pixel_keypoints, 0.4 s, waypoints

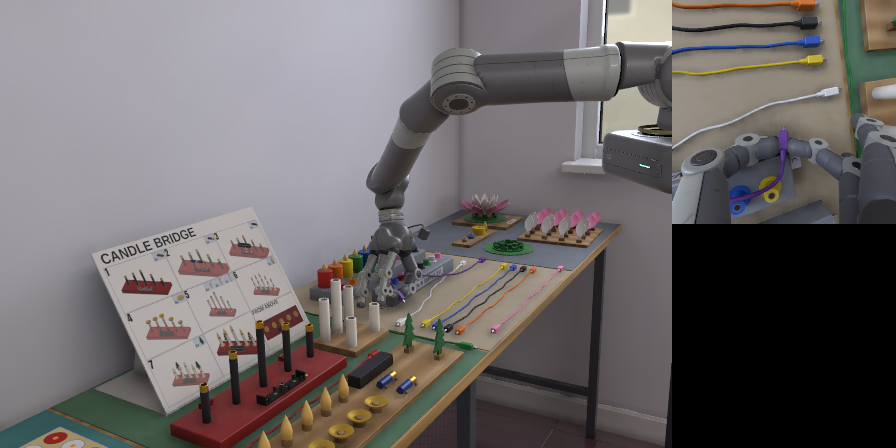R 146 170 1598, 8 99 -11, -72 -2 -70, 7, tips 0 -17 157, 30 95 176, 0 13 159, -30 94 176. Base. Camera 570, -4 -97 -23

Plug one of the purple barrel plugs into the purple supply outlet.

R555536503564611500558612503t500504498i500500500m500493497r500500501
